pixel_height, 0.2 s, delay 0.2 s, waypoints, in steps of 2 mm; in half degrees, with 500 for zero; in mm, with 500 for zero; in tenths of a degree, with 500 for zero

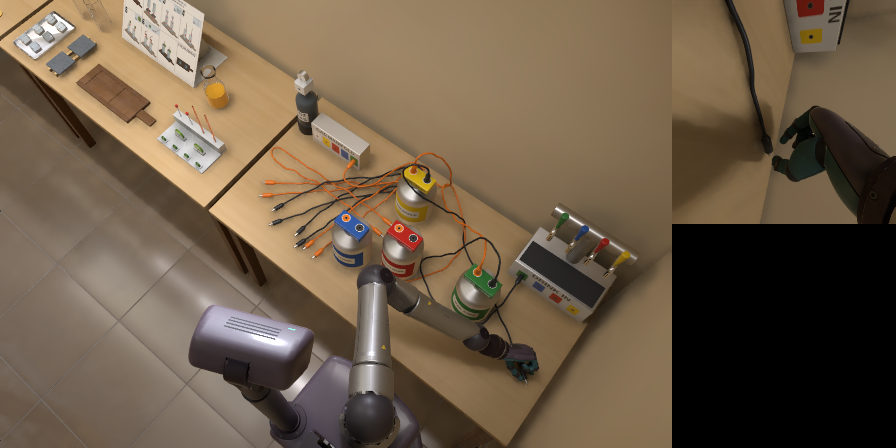R 494 1773 329, 33 69 -64, 90 -3 43, 11, tips 15 29 124, 15 65 125, 6 43 74, -10 40 66, -21 39 59. Base. Camera 2588, -3 91 42, 100 4 0

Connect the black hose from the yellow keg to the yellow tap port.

R522373397501499500499t501500500i500500500m500500500r500500499l500500499 B500500500
